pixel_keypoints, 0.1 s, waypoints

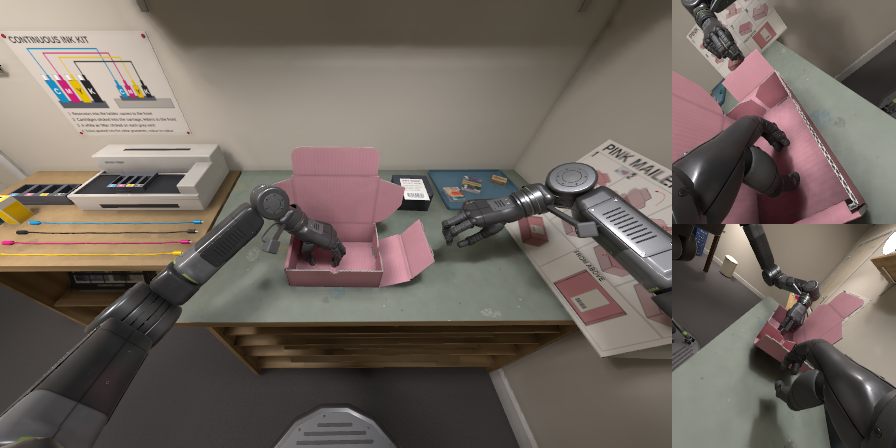R 297 45 539, -29 68 68, -96 -22 -19, 17, tips 16 42 122, 20 76 121, 5 71 110, -9 37 59, -21 38 54. L -33 100 597, 1 71 71, -100 0 2, 42, tips 16 -18 124, 22 -75 126, 5 -75 125, -9 -38 58, -21 -38 54. Base. Head -1 38. Camera 509, 0 -71 -70

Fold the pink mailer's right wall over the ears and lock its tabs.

R657480523625535519610528514t499496502i500503502m499508503r500500500l500500500 L484516520477560515495560516t499494499i501504500r500500500l500499501 B500500500 E496499
